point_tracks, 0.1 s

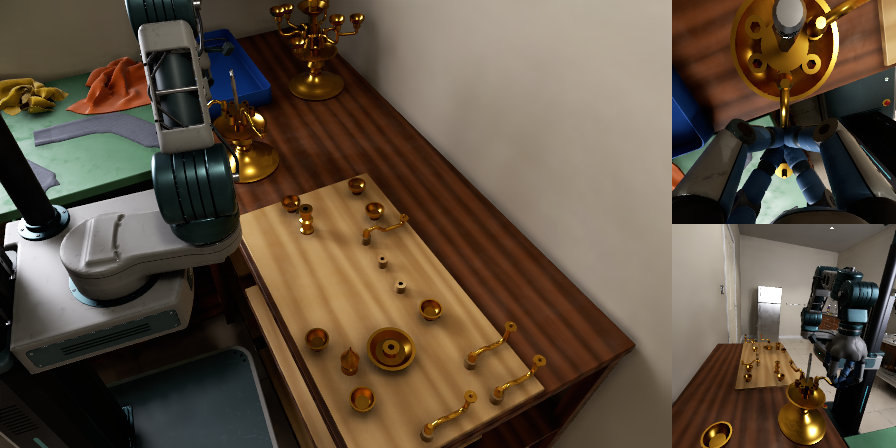R -329 -278 1203, 0 70 72, -64 55 -54, 0, tips 0 -10 156, 10 0 156, 0 10 155, -10 0 155. Base. Camera 853, -1 -69 -72
0: (183.3, 56.0, 1.117)
1: (197.4, 102.0, 1.208)
2: (190.5, 105.7, 1.197)
3: (0.000, -0.010, 0.156)
4: (0.010, 0.000, 0.156)
5: (0.000, 0.010, 0.155)
6: (-0.010, 0.000, 0.155)
base: (0.000, 0.000, 0.000)

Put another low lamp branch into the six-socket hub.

0: (183.7, 58.3, 1.120)
1: (197.8, 104.0, 1.212)
2: (191.0, 107.7, 1.201)
3: (0.000, 0.018, 0.136)
4: (-0.028, 0.000, 0.123)
5: (0.000, -0.028, 0.122)
6: (0.027, 0.000, 0.123)
